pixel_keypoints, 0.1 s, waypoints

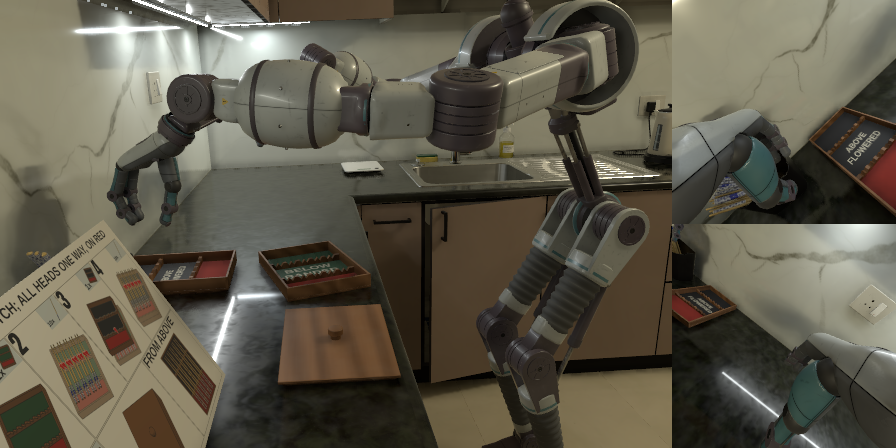R -155 -253 1686, 4 96 28, -98 9 -16, 119, tips 21 -14 152, 30 130 154, 6 130 155. L -351 -18 1063, -3 96 28, 98 8 -18, 40, tips 21 -28 153, 33 -88 154, 9 -88 154. Base. Camera 1284, -4 -96 -28

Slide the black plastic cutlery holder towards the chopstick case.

R445312500470371500424375500 L288395443306496448277493441t500500500i500501500m500500500 B500500500
